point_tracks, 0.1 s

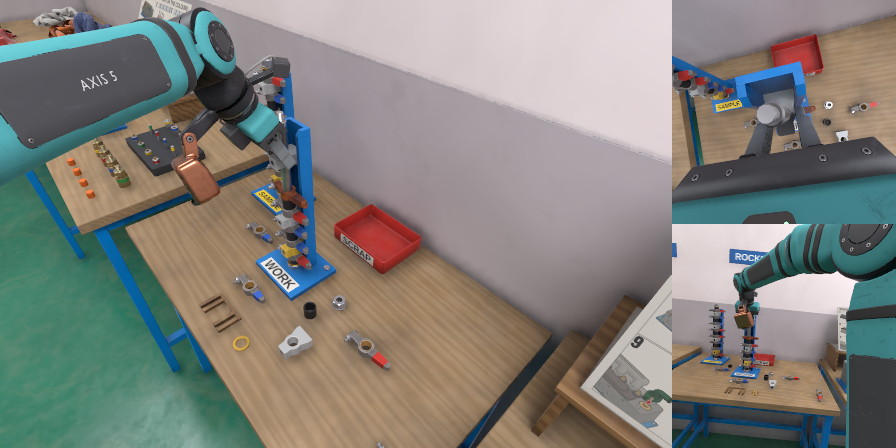R -96 -118 660, 38 45 81, 65 49 -58, 31. Base. Camera 633, 0 -76 -65
0: (240.1, 107.7, 0.563)
1: (272.1, 149.9, 0.674)
2: (288.6, 161.2, 0.645)
base: (0.000, 0.000, 0.000)

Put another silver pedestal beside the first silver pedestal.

0: (233.8, 70.5, 0.528)
1: (273.9, 124.6, 0.630)
2: (280.7, 128.7, 0.619)
